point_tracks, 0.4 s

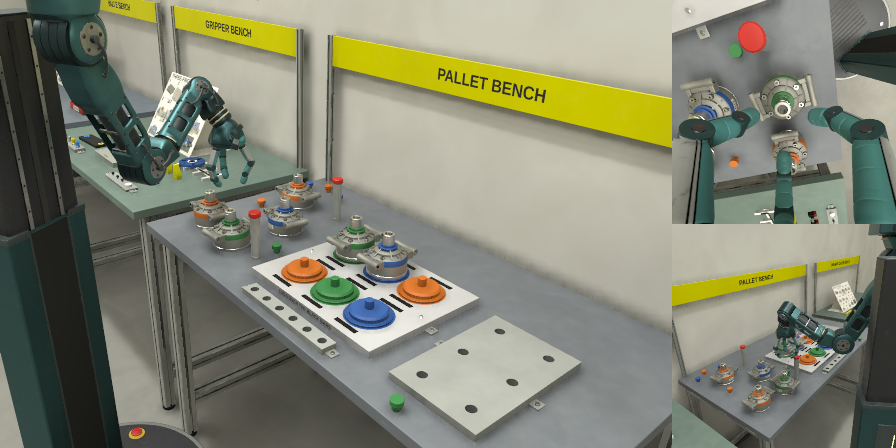R -292 -126 1659, -2 91 41, -99 -6 9, 60, tips 0 -39 153, 33 19 152, -33 19 152. Base. Camera 764, 2 -91 -41
0: (225.6, 134.1, 1.610)
1: (242.4, 177.7, 1.655)
2: (213.8, 176.2, 1.662)
3: (0.000, -0.039, 0.153)
4: (0.033, 0.019, 0.152)
5: (-0.033, 0.019, 0.152)
base: (0.000, 0.000, 0.000)

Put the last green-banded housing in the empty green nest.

0: (224.9, 133.4, 1.625)
1: (241.3, 176.7, 1.670)
2: (213.1, 174.8, 1.680)
5: (-0.033, 0.019, 0.153)
